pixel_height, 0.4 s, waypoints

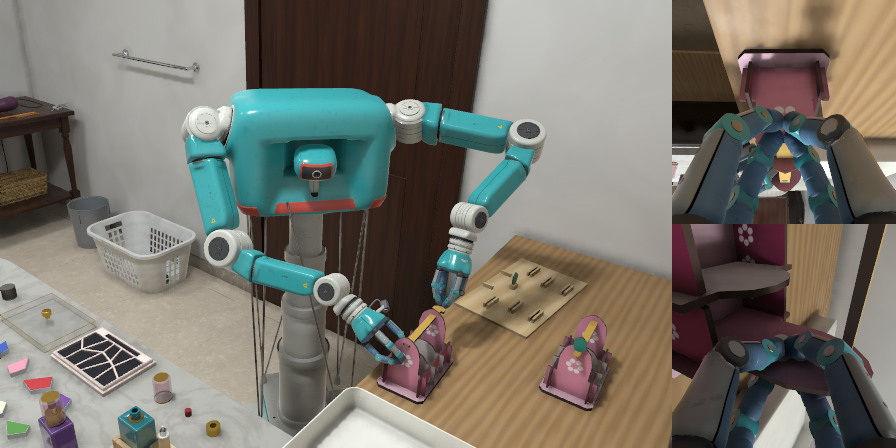R 174 768 985, 73 47 -50, -12 -63 -76, 2, tips 0 -7 122, 8 0 123, 0 8 123, -8 0 123. L 293 724 1145, -25 89 -39, 94 32 13, 4, tips 0 8 124, 10 0 124, 0 -10 124, -9 0 124. Base. Camera 853, 2 42 91, 100 -4 0

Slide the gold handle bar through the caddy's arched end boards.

R400356084501500500498t500526480i461501455m500461457r539501454 L441305124500500500496t500493498i491500497m500510496r510500496 B500500500
